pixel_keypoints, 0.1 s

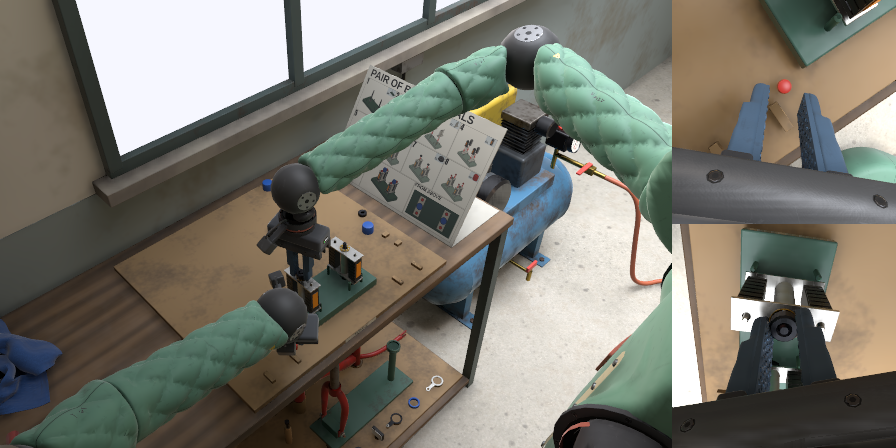R -69 93 1263, 1 75 66, -90 -28 33, 19. L -85 223 1237, 2 36 93, 100 1 -3, 24. Camera 1050, -1 -75 -66

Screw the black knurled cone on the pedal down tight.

R462500501468572501462564501 L449650500466670500444669500
